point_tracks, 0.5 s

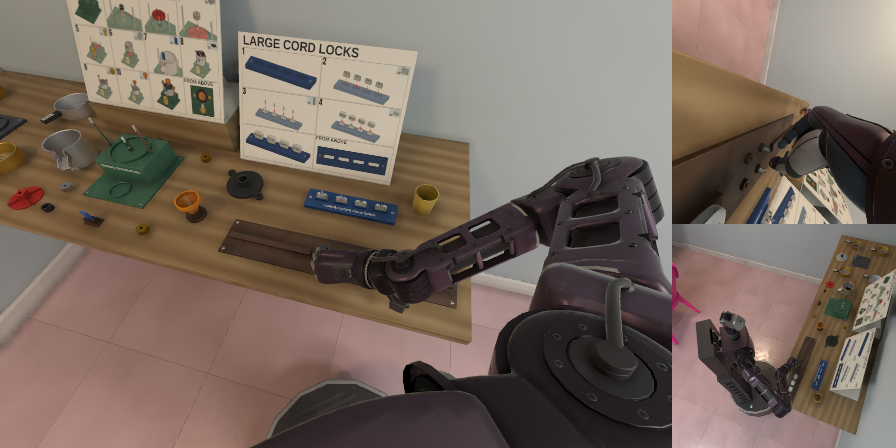R -20 70 583, -23 -25 94, -95 25 -17, 6, tips 12 26 105, 13 53 105, 6 37 63, -8 34 55, -18 33 50. Base. Head -22 54. Camera 551, 0 -58 -81
0: (339.6, 284.1, 0.470)
1: (331.1, 255.8, 0.585)
2: (318.9, 259.2, 0.581)
3: (0.012, 0.026, 0.105)
4: (0.013, 0.053, 0.105)
5: (0.006, 0.037, 0.063)
6: (-0.008, 0.034, 0.055)
7: (-0.018, 0.033, 0.050)
base: (0.000, 0.000, 0.000)
head: (-0.389, 0.951)

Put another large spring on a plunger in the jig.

0: (339.0, 287.5, 0.482)
1: (330.8, 259.1, 0.597)
2: (318.9, 262.4, 0.592)
4: (0.013, 0.052, 0.105)
6: (-0.008, 0.034, 0.054)
